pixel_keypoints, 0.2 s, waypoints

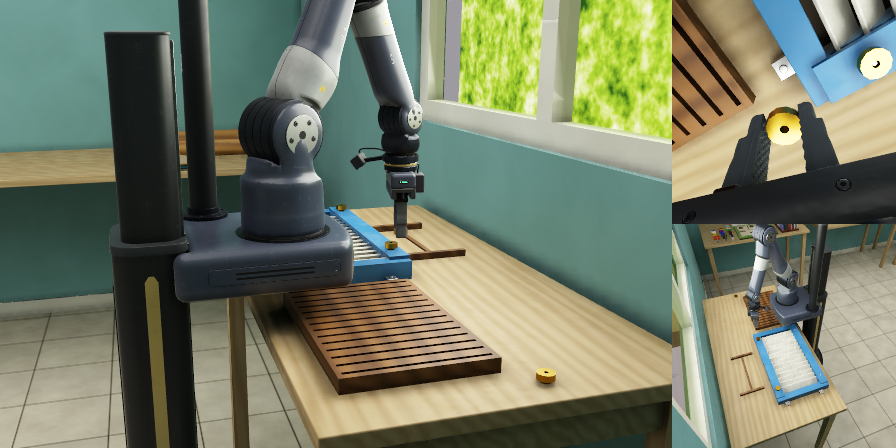R 128 11 1424, 2 97 24, -2 -24 97, 25. Base. Camera 448, 0 -97 -24

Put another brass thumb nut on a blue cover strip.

R549414527553503532543498523
